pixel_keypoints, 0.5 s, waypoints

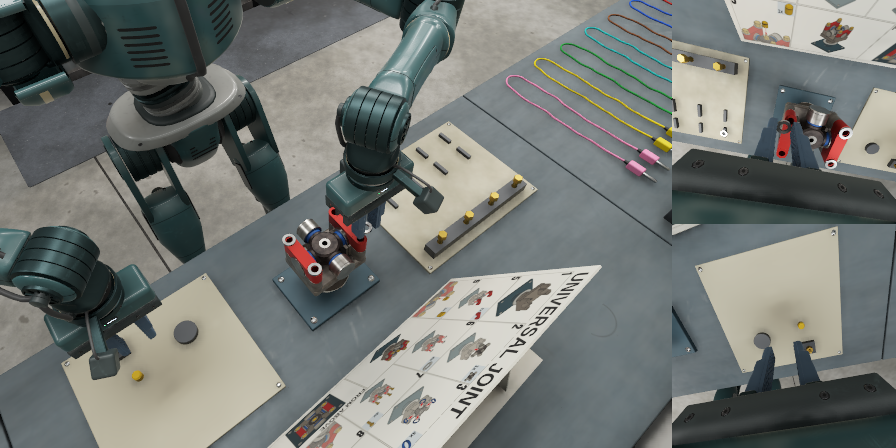R -276 156 613, -1 56 83, -78 52 -36, 27. L 45 0 661, 1 54 84, -79 52 -33, 20. Base. Camera 716, 1 -55 -83

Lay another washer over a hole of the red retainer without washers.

R261615500315653500283684501 L528431503515516504532499501 B500500500
